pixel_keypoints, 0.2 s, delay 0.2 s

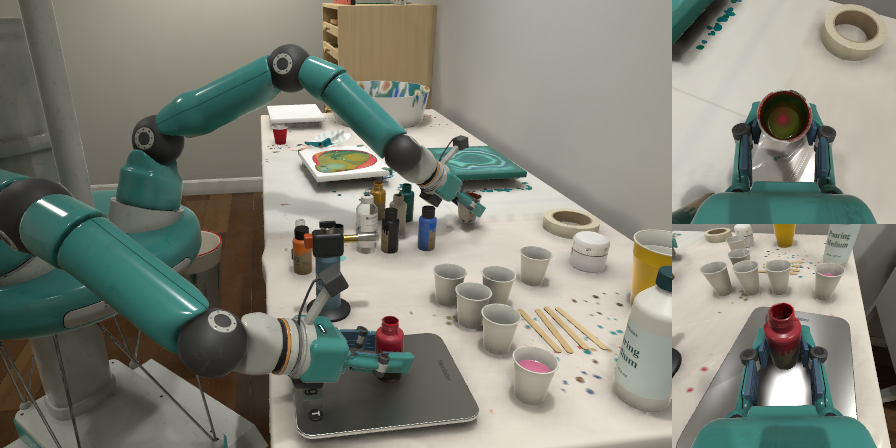R 71 163 664, 87 16 47, 39 37 -84, 34. L 292 -41 1139, 70 40 59, 47 36 -81, 47. Camera 473, -1 -91 -41

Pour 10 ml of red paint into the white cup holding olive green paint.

R472682501539662519571719481 L598441504645488495617468512
